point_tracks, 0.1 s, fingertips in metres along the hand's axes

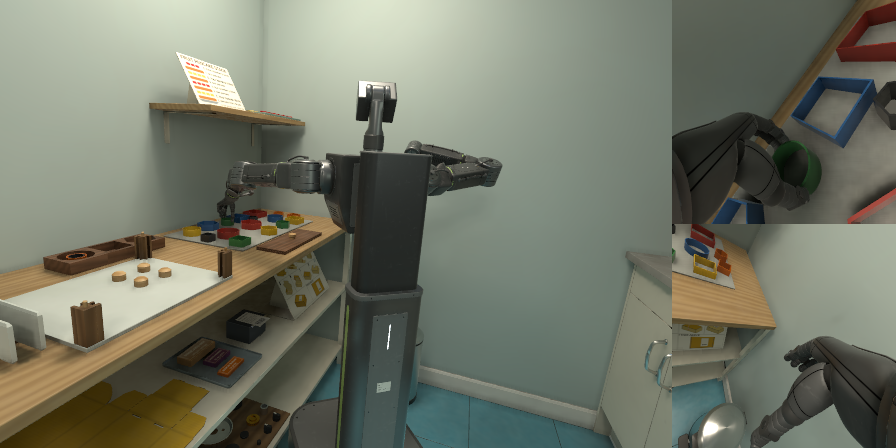R 265 -149 1588, -6 98 21, -32 -22 92, 81, tips 13 -10 103, 18 89 104, 3 90 105, -11 90 102, -24 88 86. L -510 -27 1680, -7 97 22, 76 20 -62, 56, tips 13 -5 104, 20 -73 105, 5 -74 105, -8 -34 55, -18 -32 50. Base. Camera 406, 6 -97 -22
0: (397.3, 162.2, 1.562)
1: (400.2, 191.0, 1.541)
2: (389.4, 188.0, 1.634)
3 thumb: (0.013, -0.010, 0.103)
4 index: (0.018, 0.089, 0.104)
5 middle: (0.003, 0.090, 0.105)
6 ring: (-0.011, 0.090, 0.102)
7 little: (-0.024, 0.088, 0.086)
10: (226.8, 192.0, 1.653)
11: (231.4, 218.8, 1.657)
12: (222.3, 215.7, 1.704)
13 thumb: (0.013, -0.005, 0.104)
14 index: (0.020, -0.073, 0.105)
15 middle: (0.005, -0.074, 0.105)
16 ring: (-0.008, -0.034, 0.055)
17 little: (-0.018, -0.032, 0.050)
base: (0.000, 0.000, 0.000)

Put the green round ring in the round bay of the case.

10: (226.8, 191.6, 1.653)
11: (230.5, 218.1, 1.661)
12: (223.2, 215.7, 1.699)
13 thumb: (0.014, -0.021, 0.103)
14 index: (0.019, -0.066, 0.105)
15 middle: (0.005, -0.067, 0.104)
16 ring: (-0.008, -0.034, 0.052)
17 little: (-0.017, -0.032, 0.048)
